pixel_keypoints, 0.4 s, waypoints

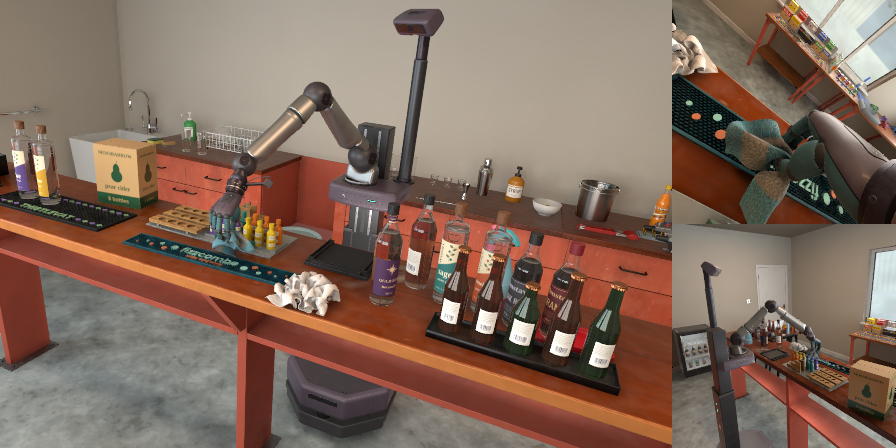R -334 40 1464, -9 94 32, -33 28 -90, 8, tips 13 31 125, 21 54 126, 3 55 126, -13 48 122, -28 49 109. Base. Camera 674, 9 -93 -35

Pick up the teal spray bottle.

R381486505383537505379540511t502504499i500497499m501497498r500499500l500500500 B500500500
